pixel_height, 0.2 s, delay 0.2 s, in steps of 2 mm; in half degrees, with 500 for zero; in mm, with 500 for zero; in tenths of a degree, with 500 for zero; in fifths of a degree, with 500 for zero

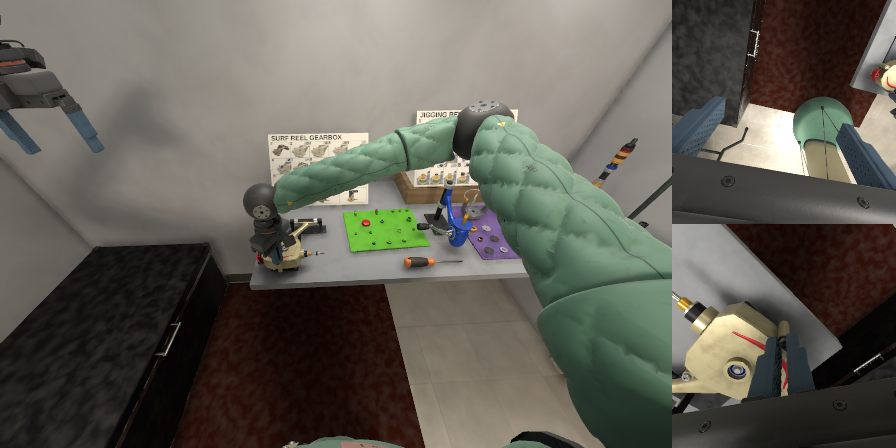R -173 530 446, 0 100 0, -49 0 -87, 7. L -533 183 438, 0 100 0, 100 0 7, 110. Base. Head -4 41. Camera 1416, 0 66 75, 100 0 0

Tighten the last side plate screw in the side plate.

R277258443500603500493 L062145617 B500500500
